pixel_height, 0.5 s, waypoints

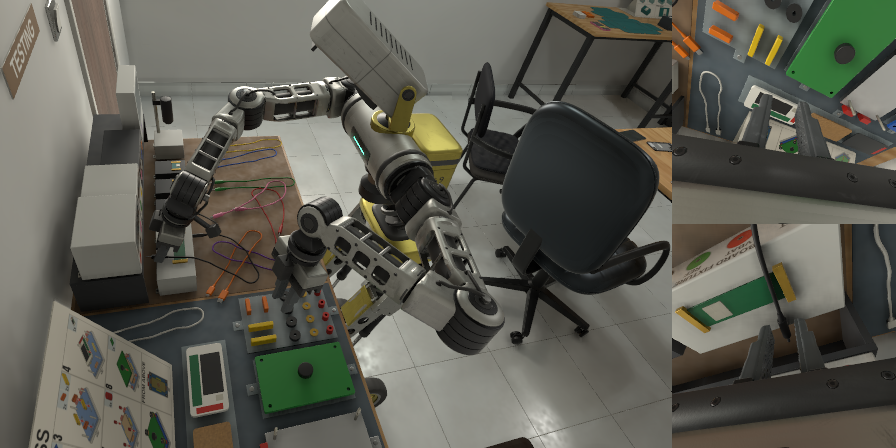R -284 822 703, -36 93 -5, 13 0 -99, 24. L 8 718 525, -22 97 -14, 54 0 -84, 26. Base. Camera 902, 11 69 72, 99 -15 0

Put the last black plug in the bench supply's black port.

R160254070500500500496 L282299185 B500500500
